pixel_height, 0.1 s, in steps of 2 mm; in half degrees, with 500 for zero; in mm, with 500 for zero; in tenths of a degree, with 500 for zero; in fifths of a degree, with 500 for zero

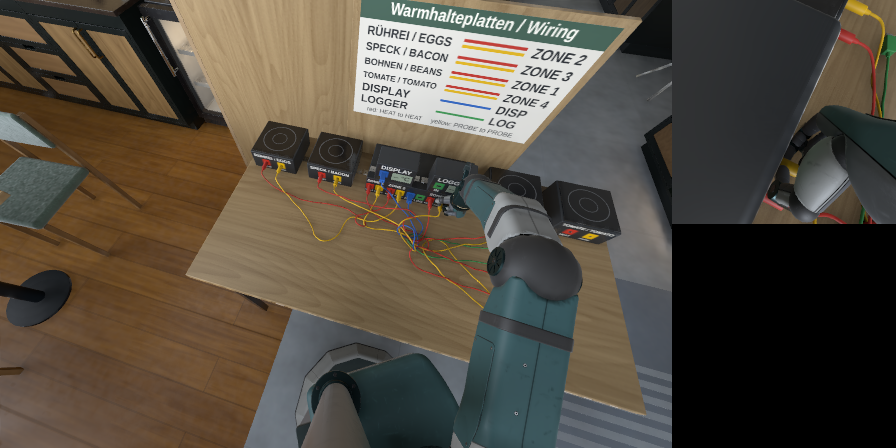R 355 752 470, -46 74 49, 74 62 -25, 1, tips 16 35 106, 18 57 108, 6 45 63. Base. Head 75 62. Camera 1579, 0 88 47, 100 0 0

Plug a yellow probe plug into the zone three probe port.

R437205414500500500499t500499500i500501500m500500499 B500500500
